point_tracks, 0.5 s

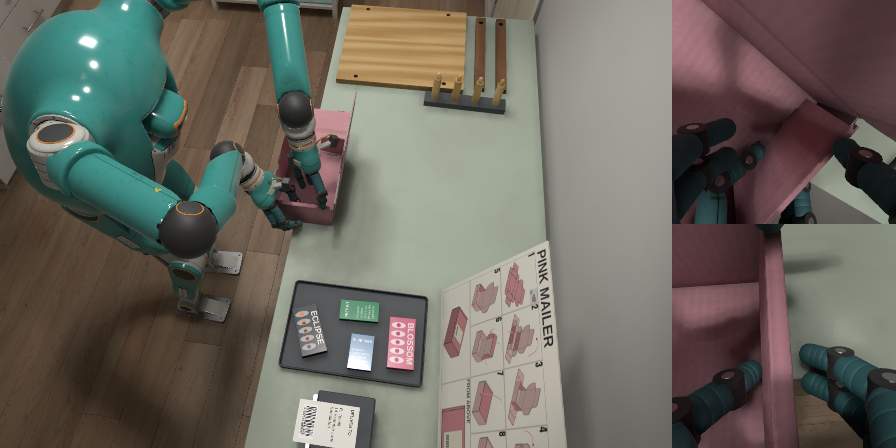R -98 -20 1264, 57 52 63, -20 84 -51, 27, tips 0 -24 146, 12 19 147, -12 20 146. L -52 -75 1227, 13 66 74, 45 62 -64, 69, tips 0 44 146, 12 -42 146, -12 -42 146. Base. Camera 1095, -3 -51 -86
0: (261.7, 186.8, 1.188)
1: (296.8, 207.0, 1.276)
2: (292.2, 223.0, 1.252)
3: (0.000, -0.024, 0.146)
4: (0.012, 0.019, 0.147)
5: (-0.012, 0.020, 0.146)
10: (304.2, 151.9, 1.138)
11: (321.2, 202.4, 1.199)
12: (305.0, 180.1, 1.255)
13: (0.000, 0.044, 0.146)
14: (0.012, -0.042, 0.146)
15: (-0.012, -0.042, 0.146)
base: (0.000, 0.000, 0.000)

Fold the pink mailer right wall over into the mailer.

0: (257.0, 184.6, 1.159)
1: (292.9, 200.7, 1.253)
2: (289.3, 218.6, 1.231)
3: (0.000, -0.025, 0.146)
4: (0.012, 0.020, 0.147)
5: (-0.012, 0.022, 0.148)
10: (305.5, 154.0, 1.145)
11: (320.3, 201.5, 1.213)
12: (306.6, 182.5, 1.258)
13: (0.000, 0.039, 0.147)
14: (0.012, -0.043, 0.146)
15: (-0.012, -0.043, 0.146)
